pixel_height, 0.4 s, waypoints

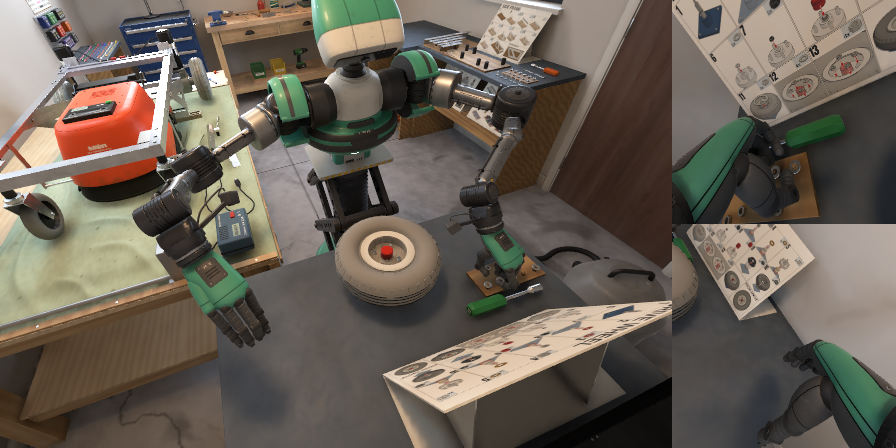R -202 496 305, 0 100 0, 74 0 -68, 95, tips 15 -8 124, 21 102 126, 4 102 125, -12 103 122, -27 100 104. L 336 655 463, 0 100 -1, -57 1 82, 10, tips 18 -29 106, 17 -65 108, 7 -44 74, -10 -41 66, -21 -39 59. Base. Camera 690, -5 69 73, 100 7 0

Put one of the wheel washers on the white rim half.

R244311194500500500501t500499500i500501499m500500500l500501499 L491278041500500500501t500500501i500499502m500500500r500500500l500500500 B500500500
